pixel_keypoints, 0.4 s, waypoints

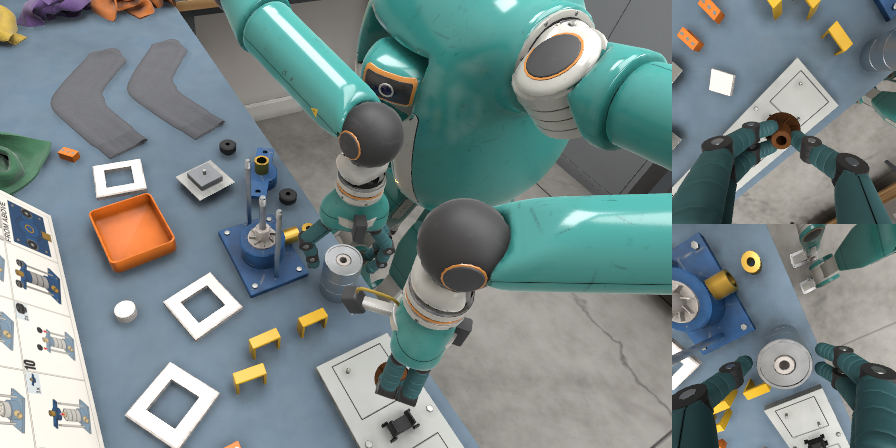R 10 53 696, -12 65 75, 99 -1 17, 68, tips 0 -43 145, 12 42 147, -12 42 146. L 72 168 543, -12 65 75, 30 -70 65, 11, tips 0 14 144, 12 -14 146, -12 -14 146. Base. Camera 629, 12 -65 -75

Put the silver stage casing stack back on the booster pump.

R513506557476581551528578549t500505500i500496500m500496500 L588638499563704493559727506t500482491i500516493m500515494 B500500500
